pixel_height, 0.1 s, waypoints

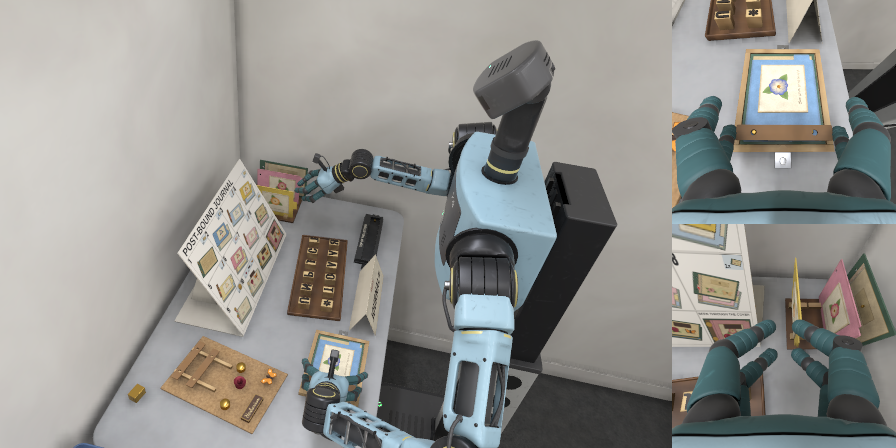R -18 926 1252, -74 64 19, 20 -6 98, 16, tips 19 -16 131, 19 16 131, -19 16 131, -19 -16 131. L 87 1021 656, 16 64 75, 98 0 -20, 112, tips 19 71 128, 19 -72 128, -19 -64 130, -19 65 129. Base. Camera 1083, 6 64 76, 100 -9 0

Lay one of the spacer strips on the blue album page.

R302189158499499500500i500500500m500500500r500500500 L332375060500500500500m500504501r500496501 B501499500
